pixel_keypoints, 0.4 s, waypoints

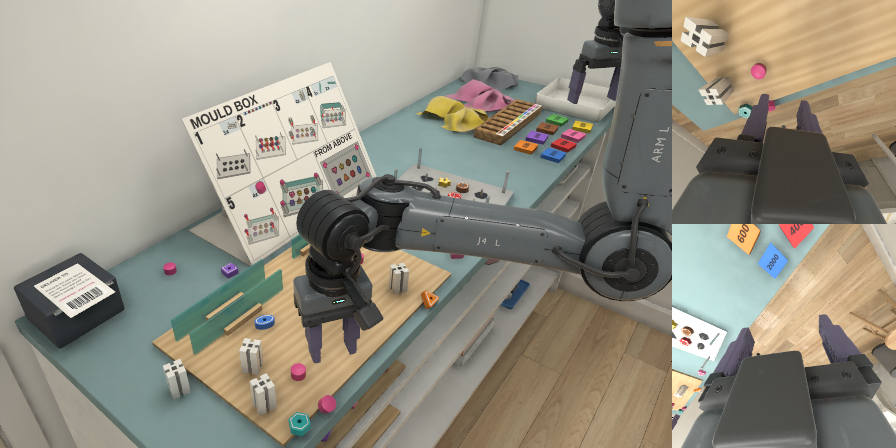R 601 -300 1253, -1 82 57, 98 -11 18, 94. L -5 173 764, -1 82 57, 95 -17 26, 42. Base. Camera 655, 1 -82 -57

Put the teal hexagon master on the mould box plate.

R770230500 L457658403483747412437765412 B500500500
